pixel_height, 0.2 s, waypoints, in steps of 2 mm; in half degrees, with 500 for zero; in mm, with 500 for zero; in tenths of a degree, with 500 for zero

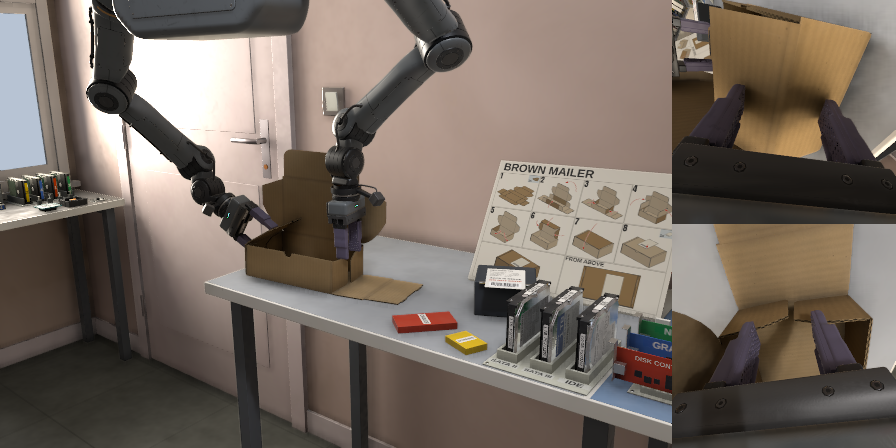R 17 423 1422, 2 100 2, -49 3 -87, 53. L -192 422 1537, 73 53 -44, -46 85 27, 76. Base. Camera 1307, -1 25 97, 100 3 0

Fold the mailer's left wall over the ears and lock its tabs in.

R347253437499500501501 L264239442509501514480 B500500500
